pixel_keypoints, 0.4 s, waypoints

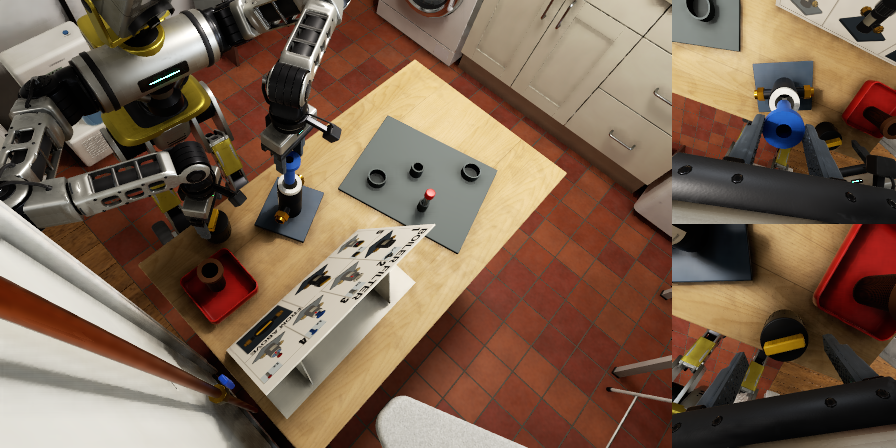R -281 -22 950, -9 43 90, -13 89 -44, 90. L -95 -134 869, -9 43 90, -57 72 -40, 46. Base. Camera 1819, 9 -43 -90

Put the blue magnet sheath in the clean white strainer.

R365444500 L454367547446430546461407537
